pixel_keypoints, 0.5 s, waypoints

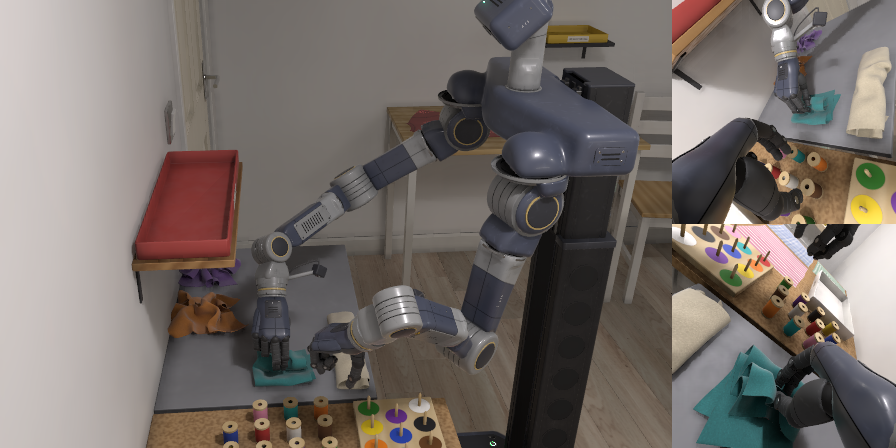R -119 289 1474, -4 91 41, 9 41 -91, 0, tips 17 43 122, 23 58 125, 7 55 124, -10 43 56, -22 42 51. L 2 268 1261, -8 86 50, 76 37 -53, 44, tips 15 -17 124, 24 -77 125, 7 -77 125, -10 -40 66, -21 -39 59. Base. Camera 942, 0 -90 -44

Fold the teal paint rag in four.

R443637501443705503443713503t500514494i499491497m499492496r500500500l501500500 L506642500515735499486707501t500501500i500501500m500501500r500500500l500500500 B500500500
